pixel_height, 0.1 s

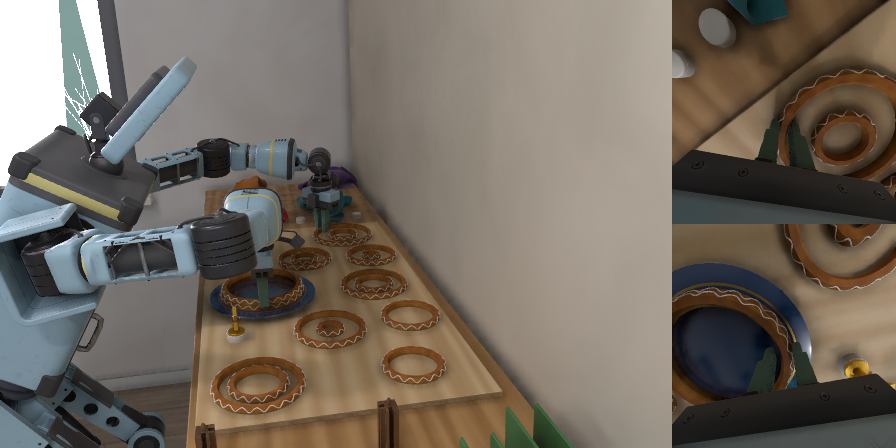R -182 601 1267, 0 100 0, 16 0 -99, 24. L -65 628 1811, 0 100 0, 76 0 -64, 14. Base. Camera 652, -1 32 95, 100 4 0

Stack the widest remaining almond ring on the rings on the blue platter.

R262292064 L321222039500500500496
